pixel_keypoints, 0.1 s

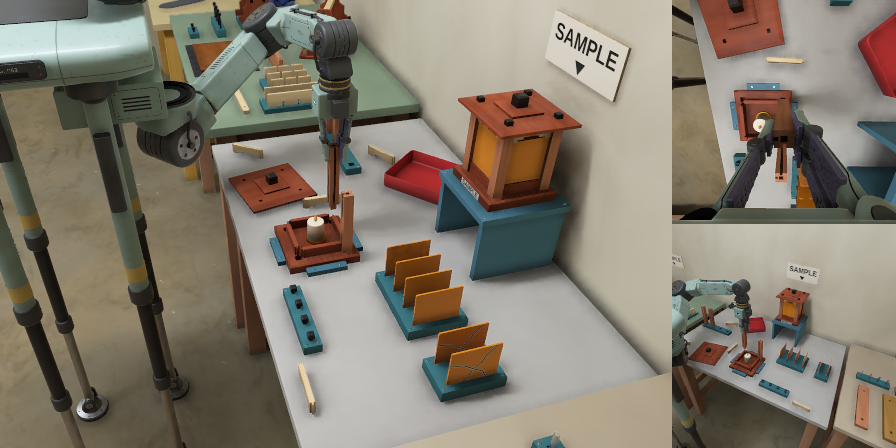R -5 -156 1320, -2 81 59, 95 -16 25, 21. Base. Camera 859, 2 -81 -59

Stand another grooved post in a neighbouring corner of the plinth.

R498316501490394502504391500 B500500500
